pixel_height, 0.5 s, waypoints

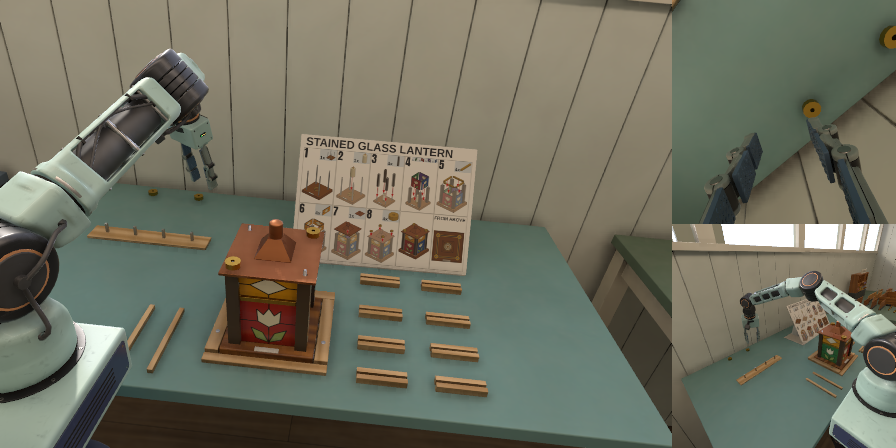R -314 565 1142, 10 97 23, -83 -5 56, 54. Base. Camera 657, 4 51 86, 100 -8 0

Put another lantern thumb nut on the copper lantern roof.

R195175075501476493500 B500500500
